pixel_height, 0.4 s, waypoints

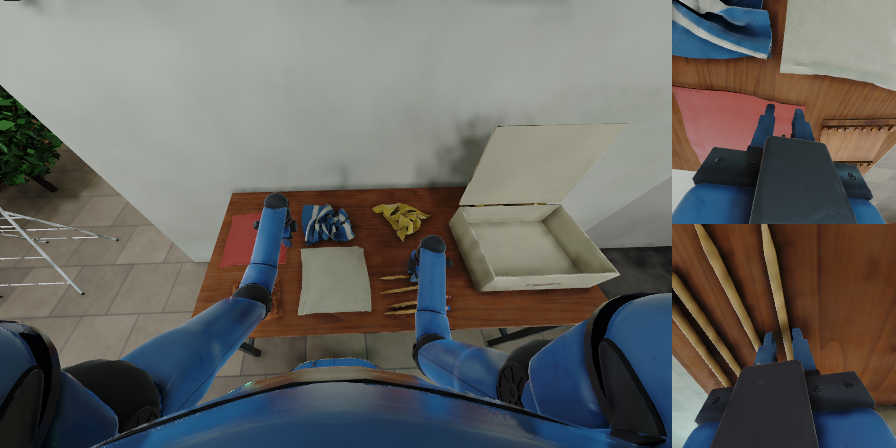R 311 847 372, -1 100 0, -7 0 100, 25. L -193 771 490, 1 100 1, 4 1 -100, 27. Base. Camera 874, 0 80 60, 100 0 0

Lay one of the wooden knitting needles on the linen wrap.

R411275016500500500500 L288239102500500500500
